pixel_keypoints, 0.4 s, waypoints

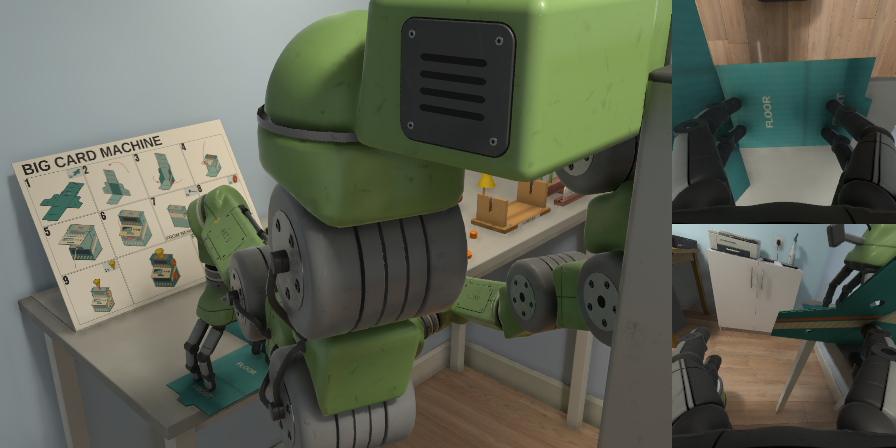R 12 225 1080, -79 39 -48, -62 -48 63, 126, tips 18 -87 139, 18 89 138, -18 85 140, -18 -85 140. L -162 223 1105, 2 93 37, -75 26 -60, 94, tips 18 54 147, 18 -55 147, -18 -55 147, -18 55 146. Base. Camera 1426, -3 -93 -37

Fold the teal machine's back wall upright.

R522610544501700544441633538t500495495i500517484m500506495r500494495 L393616502369736503427697500t500501500i500502501m500500500r500499500 B500500500
